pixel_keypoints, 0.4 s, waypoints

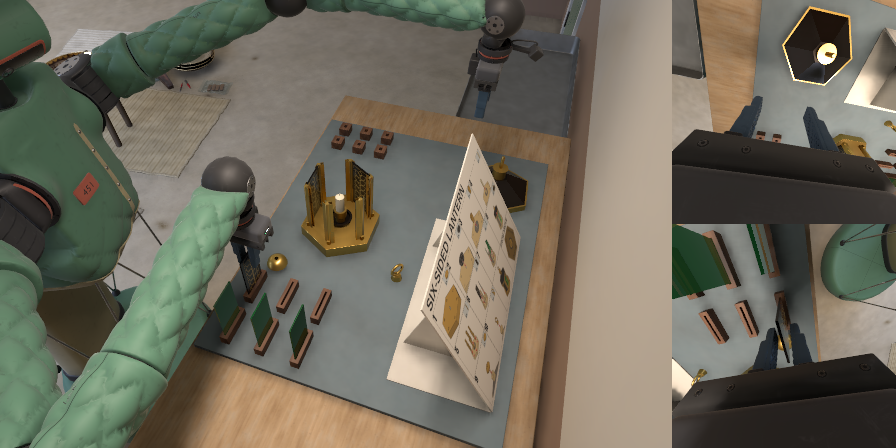R -173 68 1014, 3 66 75, -93 -25 26, 19. L 335 -275 1168, 3 66 75, -36 71 -61, 58. Base. Camera 918, -3 -66 -75

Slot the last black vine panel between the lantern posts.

R403492504422557504405548504 L655249500641334500648305500 B500499500
